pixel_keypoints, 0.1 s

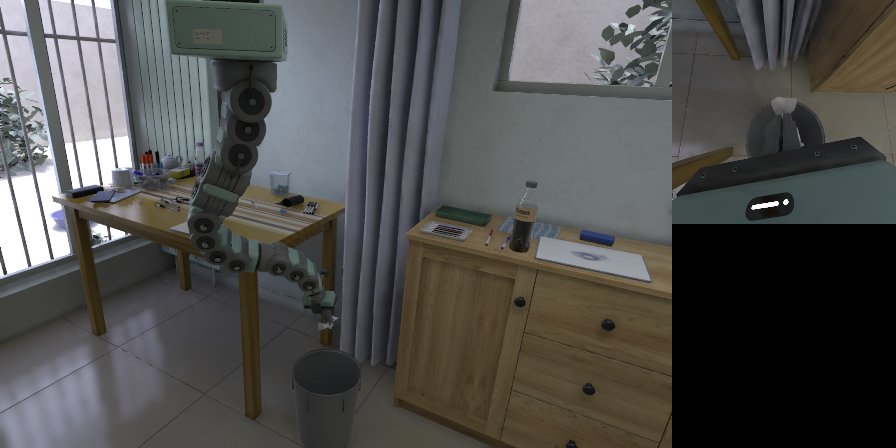R -27 346 1532, 26 70 66, 94 -3 -34, 2. Base. Camera 1333, 4 -94 -34

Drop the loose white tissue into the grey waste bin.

R481633504487662503495662501 B500500500
